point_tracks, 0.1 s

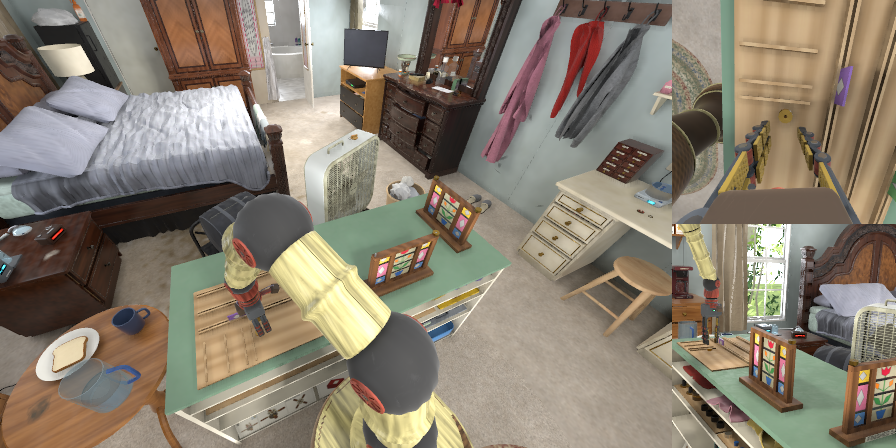R -263 351 901, 1 72 70, -53 -59 61, 43. Base. Camera 949, 0 -72 -69
0: (252.5, 305.7, 0.817)
1: (263.7, 330.0, 0.881)
2: (257.4, 315.1, 0.920)
base: (0.000, 0.000, 0.000)

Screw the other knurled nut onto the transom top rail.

0: (248.2, 308.9, 0.820)
1: (259.9, 332.5, 0.885)
2: (252.1, 318.6, 0.921)
